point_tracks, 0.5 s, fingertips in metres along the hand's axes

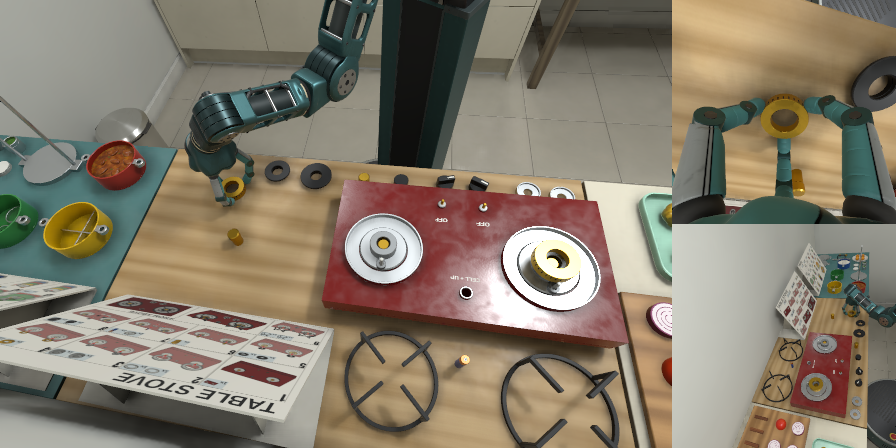R -238 -86 805, 8 49 87, 89 36 -29, 54, tips 0 -34 153, 31 18 153, -32 18 153. Base. Camera 654, -8 -49 -87
0: (209.7, 149.8, 0.701)
1: (217.1, 179.9, 0.816)
2: (243.3, 190.7, 0.795)
3 thumb: (0.000, -0.034, 0.153)
4 index: (0.031, 0.018, 0.153)
5 middle: (-0.032, 0.018, 0.153)
base: (0.000, 0.000, 0.000)

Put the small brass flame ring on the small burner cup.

0: (209.6, 149.6, 0.700)
1: (220.2, 181.2, 0.812)
2: (239.9, 189.4, 0.796)
3 thumb: (0.000, -0.020, 0.148)
4 index: (0.013, 0.007, 0.146)
5 middle: (-0.013, 0.007, 0.146)
